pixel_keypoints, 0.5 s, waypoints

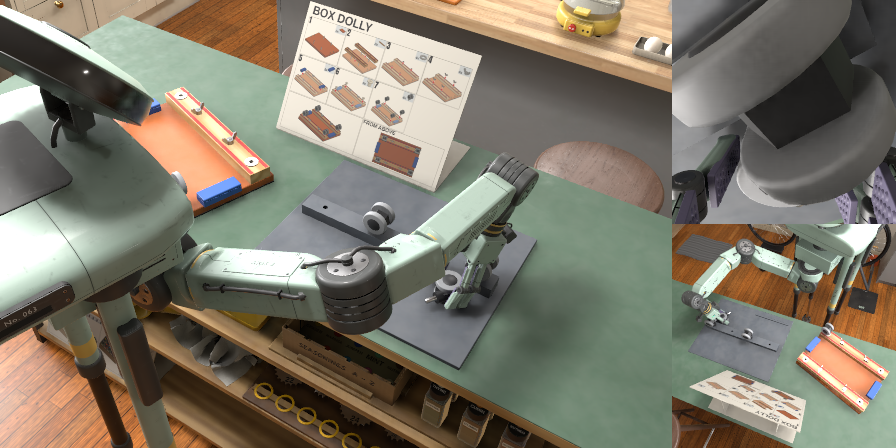R 206 115 1298, -33 77 55, 42 64 -64, 58. Base. Camera 1894, 2 -72 -69

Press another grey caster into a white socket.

R639518500602576494619607506 B500500500
